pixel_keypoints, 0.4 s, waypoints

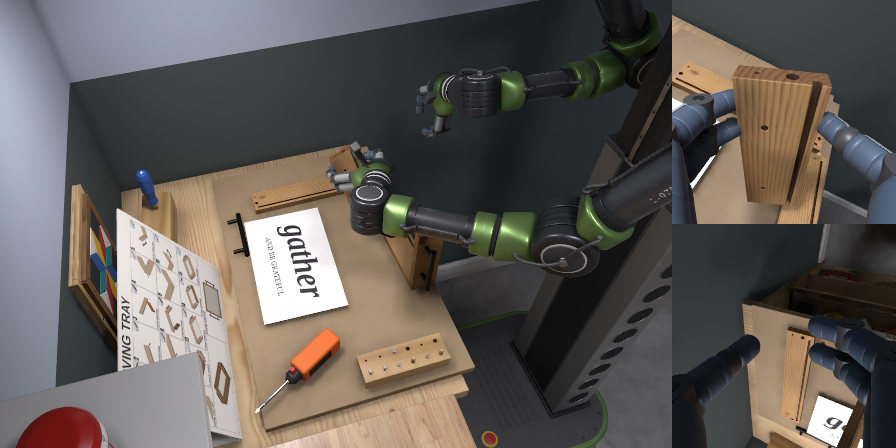R 212 -248 1337, -20 31 93, 40 89 -21, 35, tips 0 -27 145, 12 26 146, -12 26 146. L 30 -132 1255, -40 -29 87, 81 -56 18, 53, tips 0 32 144, 12 -38 146, -12 -38 147. Base. Camera 1951, -3 -64 -77

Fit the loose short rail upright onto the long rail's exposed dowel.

R607303500582326501594360500t500500500i500500500m500500500 L556403545545363532522374534t500464485i500533491m500538488 B500500500
